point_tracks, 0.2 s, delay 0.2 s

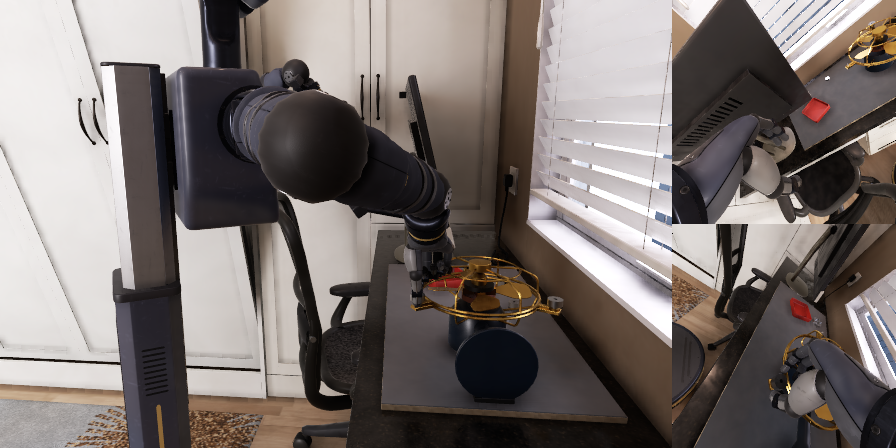R 144 121 827, 2 97 23, 26 -22 94, 19, tips 15 23 124, 15 70 125, 7 43 74, -10 40 66, -21 40 59. L -2 -203 1277, 1 97 23, -100 -1 9, 56, tips 15 -11 124, 23 -83 125, 7 -82 125, -10 -40 66, -21 -39 60. Base. Camera 454, -2 -97 -23
0: (419.0, 225.8, 0.799)
1: (416.5, 296.9, 0.809)
2: (418.6, 288.8, 0.845)
3: (0.015, 0.023, 0.124)
4: (0.015, 0.070, 0.125)
5: (0.007, 0.043, 0.074)
6: (-0.010, 0.040, 0.066)
7: (-0.021, 0.040, 0.059)
10: (333.9, 101.3, 1.248)
11: (320.3, 147.4, 1.280)
12: (348.4, 147.3, 1.273)
13: (0.015, -0.011, 0.124)
14: (0.023, -0.083, 0.125)
15: (0.007, -0.082, 0.125)
16: (-0.010, -0.040, 0.066)
17: (-0.021, -0.039, 0.060)
base: (0.000, 0.000, 0.000)

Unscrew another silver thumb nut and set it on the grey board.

0: (417.9, 225.4, 0.799)
1: (415.8, 296.0, 0.810)
2: (417.4, 289.1, 0.842)
3: (0.015, 0.027, 0.124)
4: (0.015, 0.067, 0.125)
5: (0.007, 0.044, 0.074)
6: (-0.010, 0.041, 0.066)
10: (333.7, 101.3, 1.249)
11: (320.0, 147.4, 1.280)
12: (348.3, 147.4, 1.273)
13: (0.015, -0.012, 0.124)
15: (0.007, -0.083, 0.125)
16: (-0.010, -0.040, 0.067)
